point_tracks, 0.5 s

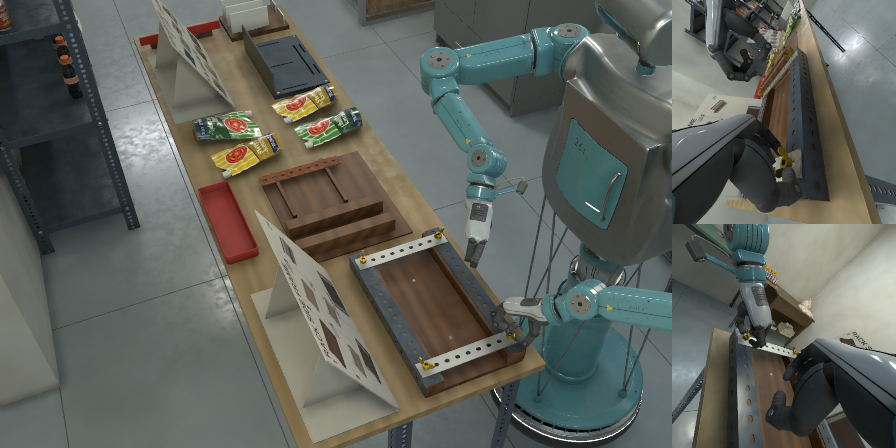R 309 82 1615, -2 82 58, -30 55 -78, 10, tips 17 29 106, 17 65 108, 6 43 74. L 367 243 1557, -21 79 57, 79 48 -38, 11, tips 17 -29 106, 17 -65 108, 6 -43 73. Base. Camera 2178, -3 -71 -70
0: (481.3, 215.5, 1.546)
1: (475.2, 256.1, 1.627)
2: (473.1, 264.0, 1.604)
3: (0.017, 0.029, 0.106)
4: (0.017, 0.065, 0.108)
5: (0.006, 0.043, 0.074)
10: (526.9, 295.1, 1.489)
11: (512.8, 340.3, 1.552)
12: (500.3, 332.6, 1.563)
13: (0.017, -0.029, 0.106)
14: (0.017, -0.065, 0.108)
15: (0.006, -0.043, 0.073)
base: (0.000, 0.000, 0.000)

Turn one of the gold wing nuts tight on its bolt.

3: (0.018, 0.029, 0.106)
10: (529.0, 287.0, 1.472)
11: (514.5, 332.9, 1.535)
12: (502.0, 325.3, 1.546)
15: (0.006, -0.044, 0.075)
